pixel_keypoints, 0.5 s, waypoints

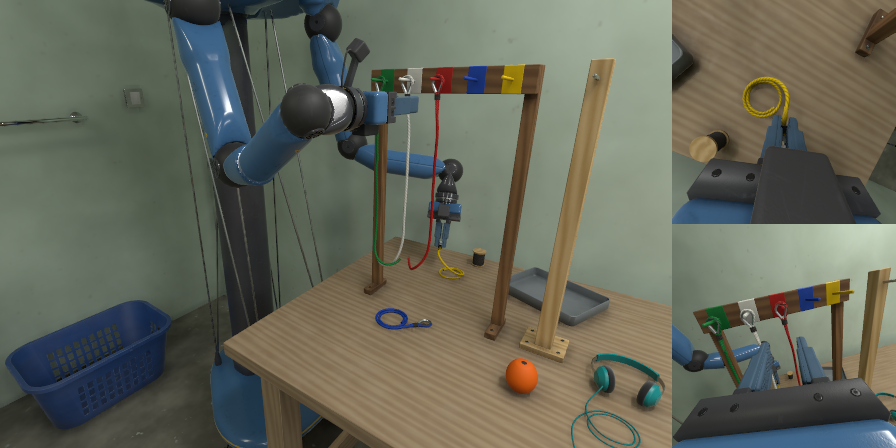R 121 -219 705, 74 -24 63, 67 25 -70, 36. L 319 59 1173, -14 99 -2, -93 -12 35, 10. Base. Camera 547, -1 -94 -35

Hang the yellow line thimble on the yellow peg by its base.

R518326500 L595411455595467500601468500 B500500500
